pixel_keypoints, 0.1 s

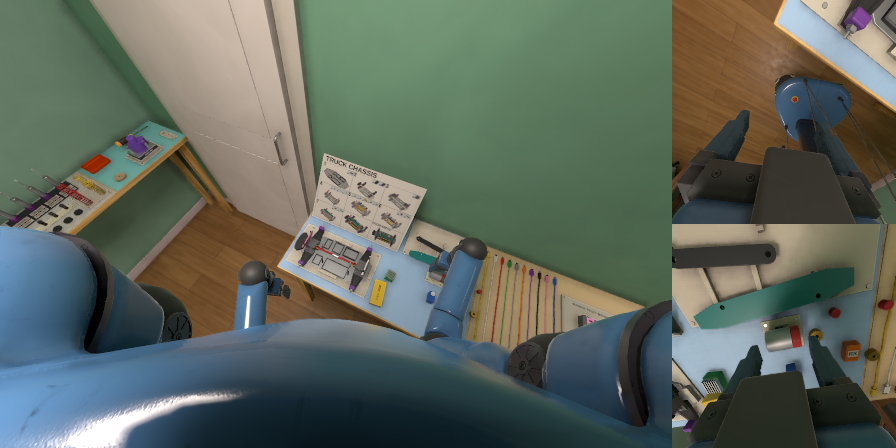R 406 188 862, 0 50 87, 89 40 -23, 68. L -224 247 806, 0 49 87, 99 9 -5, 94. Base. Camera 1727, 0 -50 -87

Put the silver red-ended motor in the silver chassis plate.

R618555504593564503615579504 L428588500 B500500500
